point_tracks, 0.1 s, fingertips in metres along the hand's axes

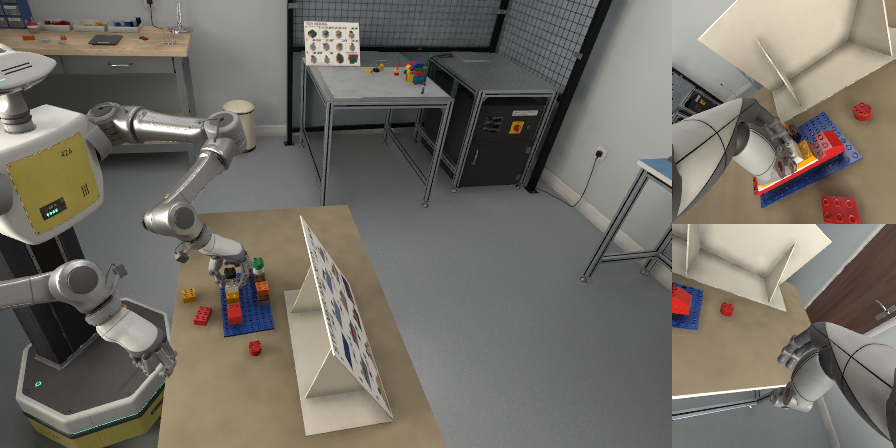R -379 289 881, -7 80 59, 93 26 -25, 43, tips 14 21 134, 25 80 135, 7 81 135, -11 43 71. L -269 151 1096, -7 81 58, -95 12 -28, 25, tips 15 -29 134, 25 -69 136, 8 -70 135, -12 -46 60. Base. Camera 884, 7 -80 -59
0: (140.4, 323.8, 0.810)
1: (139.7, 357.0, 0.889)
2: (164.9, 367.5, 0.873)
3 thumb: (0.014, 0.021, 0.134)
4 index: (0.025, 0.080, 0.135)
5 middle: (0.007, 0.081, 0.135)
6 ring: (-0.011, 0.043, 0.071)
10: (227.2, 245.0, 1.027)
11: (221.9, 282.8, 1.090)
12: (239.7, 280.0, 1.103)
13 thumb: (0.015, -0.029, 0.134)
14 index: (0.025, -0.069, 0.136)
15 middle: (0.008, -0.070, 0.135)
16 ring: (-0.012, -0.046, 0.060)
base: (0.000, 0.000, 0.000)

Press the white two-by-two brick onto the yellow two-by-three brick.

0: (140.7, 324.0, 0.810)
1: (140.0, 357.3, 0.889)
2: (165.0, 367.7, 0.873)
3 thumb: (0.014, 0.021, 0.133)
4 index: (0.026, 0.081, 0.135)
5 middle: (0.007, 0.080, 0.135)
10: (227.7, 248.1, 1.033)
11: (225.3, 285.0, 1.098)
12: (237.1, 283.1, 1.107)
13 thumb: (0.021, -0.072, 0.114)
14 index: (0.022, -0.047, 0.127)
15 middle: (0.006, -0.050, 0.126)
